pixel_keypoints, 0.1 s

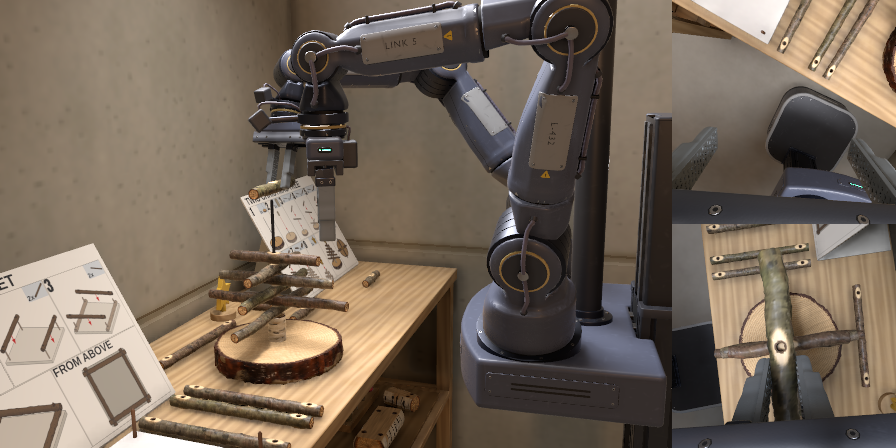R -110 -79 1334, -12 98 -13, -91 -6 40, 20. L -14 -1 976, 3 98 20, -4 -20 98, 110. Base. Camera 535, -2 -98 -20

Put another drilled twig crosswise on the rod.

R449358503445449507436448500 L487368500 B500500500
